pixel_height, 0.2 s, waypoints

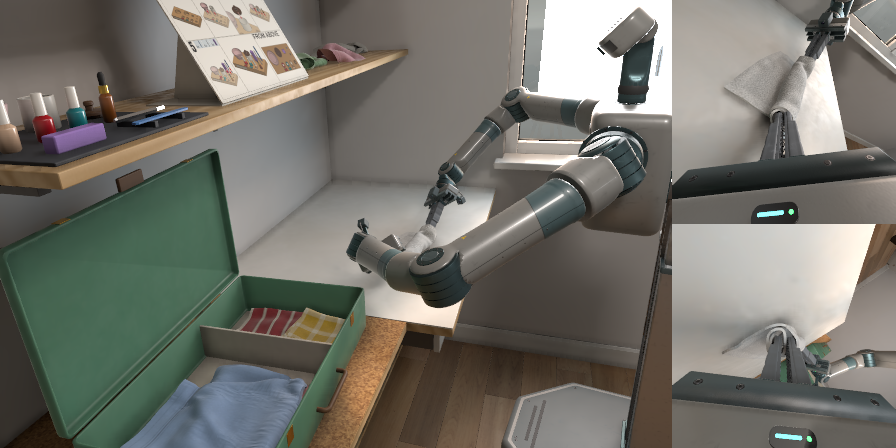R 268 700 1612, -43 53 -73, 46 -57 -68, 9. L 144 702 1405, 44 52 73, 82 -57 -8, 3. Base. Camera 738, -2 38 93, 100 7 0

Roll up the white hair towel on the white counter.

R430226045500500500501 L398259035500500500498 B500500500
